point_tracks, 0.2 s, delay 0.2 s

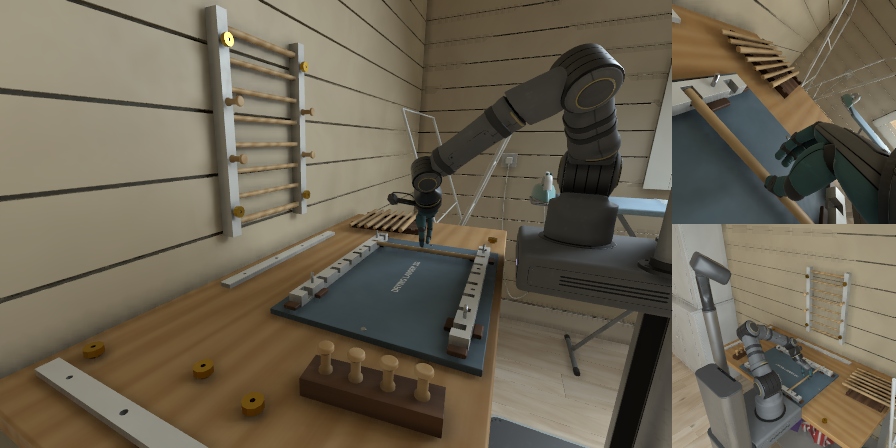R 234 45 882, -1 97 25, 43 -22 88, 22, tips 12 22 104, 18 57 105, 4 57 105. Base. Camera 309, 0 -97 -24
0: (425.6, 195.7, 0.852)
1: (420.7, 242.1, 0.864)
2: (423.7, 237.9, 0.901)
3: (0.012, 0.022, 0.104)
4: (0.018, 0.057, 0.105)
5: (0.004, 0.057, 0.105)
base: (0.000, 0.000, 0.000)

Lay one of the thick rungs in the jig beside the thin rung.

0: (422.2, 180.8, 0.935)
1: (420.1, 223.3, 0.951)
2: (417.4, 219.0, 0.991)
3: (0.013, 0.022, 0.104)
